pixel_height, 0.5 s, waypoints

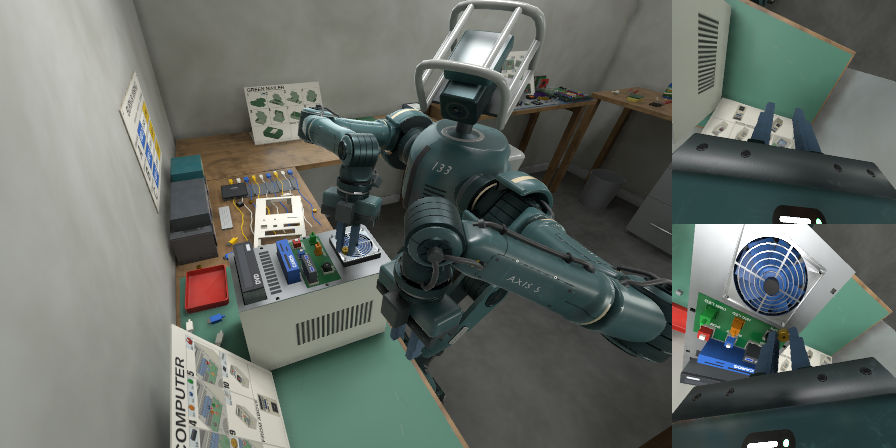R 30 465 530, -8 98 -19, 92 0 -40, 16. L 112 433 285, 0 100 0, 49 0 -87, 27. Base. Camera 759, 1 60 80, 100 -2 0

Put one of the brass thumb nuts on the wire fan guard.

R344251282500500500493 L405340326 B500500500
